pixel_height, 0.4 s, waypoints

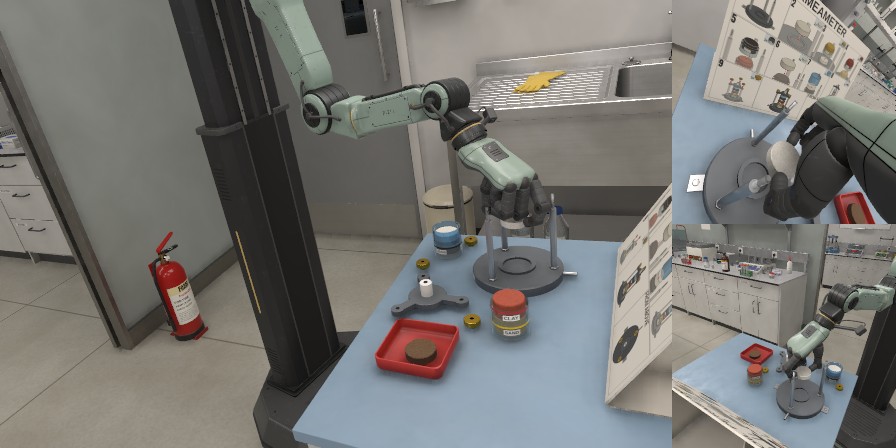R 245 454 888, 1 100 -2, 53 -2 -85, 27, tips 22 25 129, 22 88 130, 8 54 76, -13 51 67. Base. Camera 562, -8 40 91, 98 19 0

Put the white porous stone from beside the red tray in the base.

R514253045500500499485t501508498i501492497m500500500r500500500 B500500500
